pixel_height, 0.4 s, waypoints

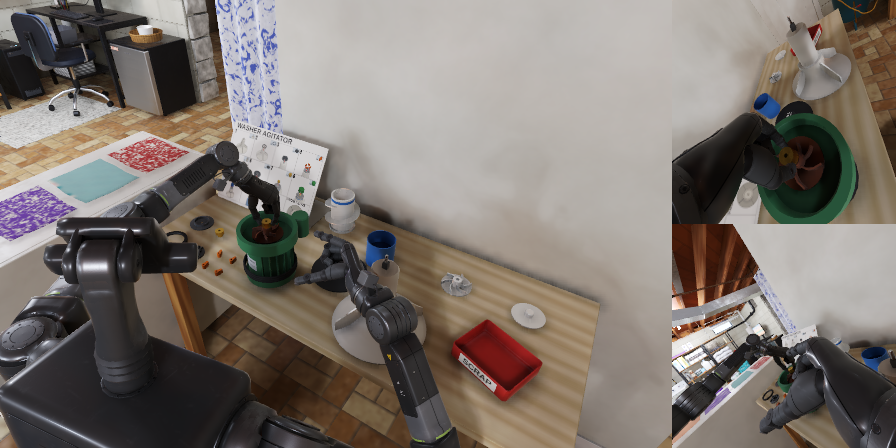R -44 583 654, -91 20 35, 29 -28 91, 72, tips 15 -12 123, 15 106 124, 6 44 74, -10 40 67, -21 39 60. L -186 728 966, 0 100 0, -100 0 8, 10, tips 15 -29 124, 16 -64 125, 7 -44 72, -10 -40 65, -21 -39 58. Base. Camera 928, 1 61 80, 100 -2 0

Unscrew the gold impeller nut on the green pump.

R308255346500500500499t500500500i500500500m500500500r500500500l500500500 L265220201500427501490t502476491i503522492m500500496r500500496l501499497 B500500500
